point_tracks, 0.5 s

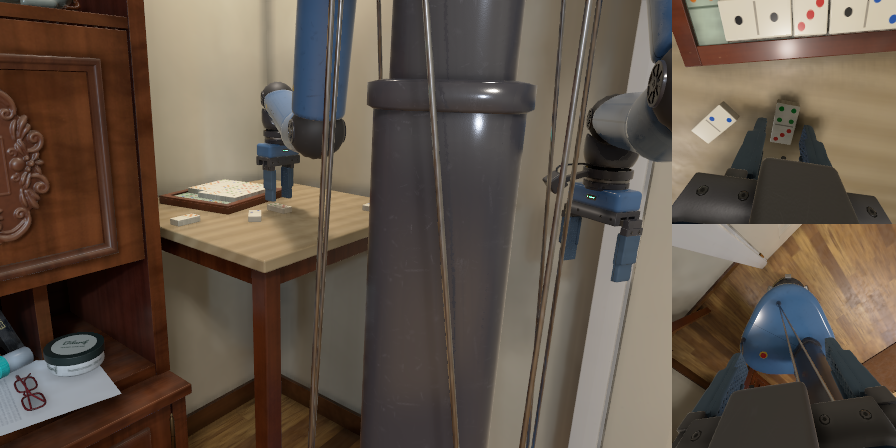R 409 61 816, -2 96 26, 36 25 -90, 94. L -137 -71 1229, -2 96 26, 67 -18 72, 41. Base. Camera 1078, 2 -96 -26
0: (603.9, 187.2, 0.785)
1: (564.6, 250.6, 0.868)
2: (622.8, 273.5, 0.765)
10: (277.3, 143.0, 1.197)
11: (287.1, 191.5, 1.251)
12: (268.0, 195.1, 1.207)
base: (0.000, 0.000, 0.000)

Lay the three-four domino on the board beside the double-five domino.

0: (603.6, 187.1, 0.785)
1: (564.4, 250.4, 0.868)
2: (622.5, 273.3, 0.765)
10: (277.8, 146.7, 1.199)
11: (287.6, 195.0, 1.253)
12: (268.6, 198.7, 1.209)
